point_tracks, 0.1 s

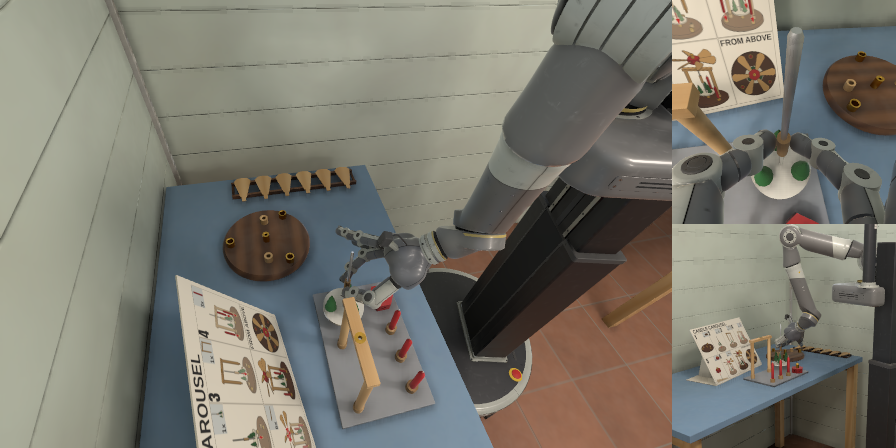R 30 125 721, -81 42 42, -6 -76 64, 12, tips 0 -20 176, 30 120 161, 0 16 178, -30 124 158. Base. Camera 774, 6 -65 -76
0: (399.6, 260.7, 0.671)
1: (350.0, 288.7, 0.711)
2: (348.6, 275.5, 0.731)
3: (0.000, -0.020, 0.176)
4: (0.030, 0.120, 0.161)
5: (0.000, 0.016, 0.178)
6: (-0.030, 0.124, 0.158)
base: (0.000, 0.000, 0.000)

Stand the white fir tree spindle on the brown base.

0: (399.6, 260.8, 0.671)
1: (349.7, 286.3, 0.715)
2: (348.8, 278.0, 0.728)
3: (0.000, -0.018, 0.176)
4: (0.030, 0.124, 0.158)
5: (0.000, 0.013, 0.177)
6: (-0.030, 0.125, 0.157)
